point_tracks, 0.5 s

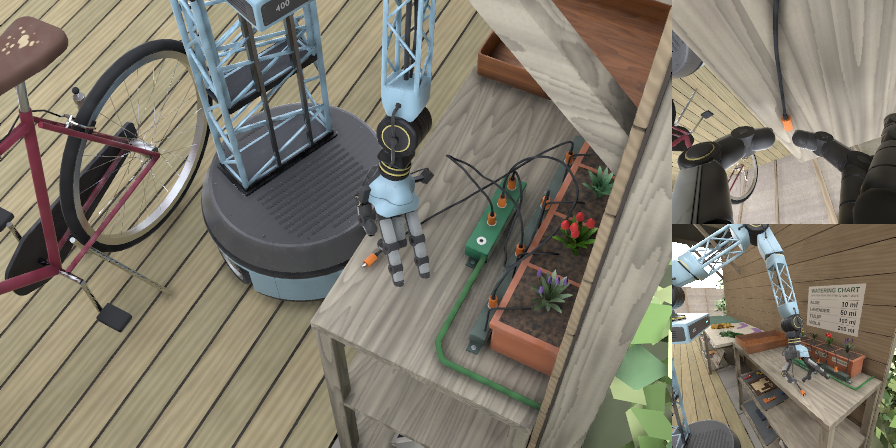R 82 31 1721, -15 74 66, 49 63 -60, 20, tips 0 -23 158, 30 125 157, 0 20 160, -30 125 157. Camera 1506, -8 -55 -83
0: (386.9, 193.0, 1.642)
1: (370.5, 232.0, 1.733)
2: (380.8, 244.8, 1.709)
3: (0.000, -0.023, 0.158)
4: (0.030, 0.125, 0.157)
5: (0.000, 0.020, 0.160)
6: (-0.030, 0.125, 0.157)

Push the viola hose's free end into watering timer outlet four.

0: (384.5, 200.6, 1.666)
1: (371.0, 241.8, 1.752)
2: (384.3, 252.4, 1.730)
6: (-0.030, 0.124, 0.157)
